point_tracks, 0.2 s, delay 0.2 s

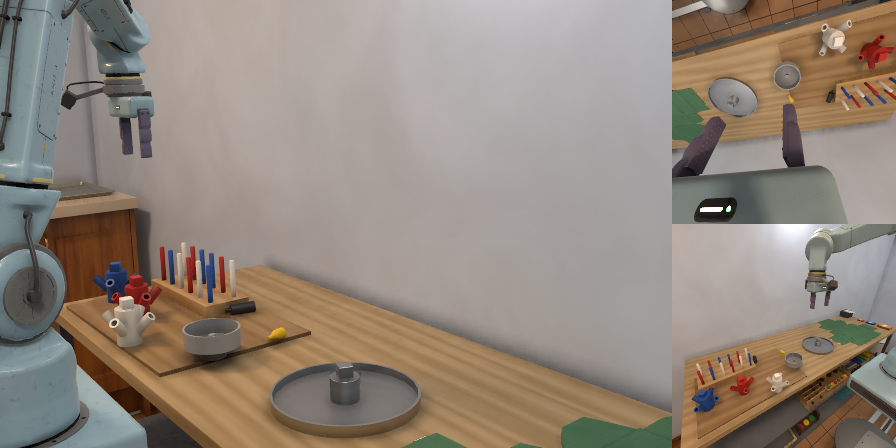R -358 -132 1236, 2 98 20, -60 -14 79, 72. Base. Camera 521, -3 -98 -20
0: (121.9, 75.6, 1.212)
1: (137.7, 148.1, 1.200)
2: (118.1, 144.9, 1.272)
base: (0.000, 0.000, 0.000)

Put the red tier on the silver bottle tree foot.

0: (121.5, 75.7, 1.214)
1: (137.4, 148.1, 1.201)
2: (117.8, 145.1, 1.274)
base: (0.000, 0.102, 0.001)
